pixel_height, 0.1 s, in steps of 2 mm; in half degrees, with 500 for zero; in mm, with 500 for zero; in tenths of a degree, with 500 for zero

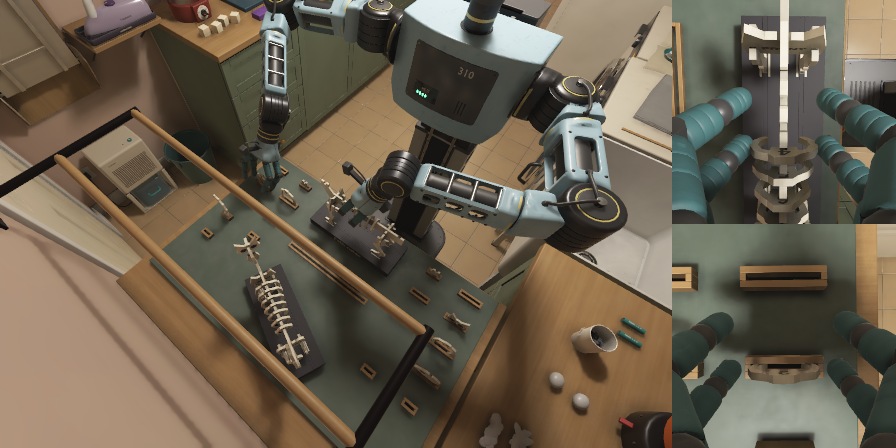R -226 730 565, -31 87 -39, -78 0 63, 63, tips 19 -40 131, 19 39 131, -19 39 131, -19 -39 131. L 53 642 411, -31 92 25, 63 0 78, 41, tips 19 28 131, 19 -28 131, -19 -30 131, -19 30 131. Base. Camera 1661, 1 87 49, 100 -1 0

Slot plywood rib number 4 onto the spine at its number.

R258179465500500500501t500500500i500501500m500501500r500499500 L353209506t500500500i500500500m500524493r500477493 B500500500
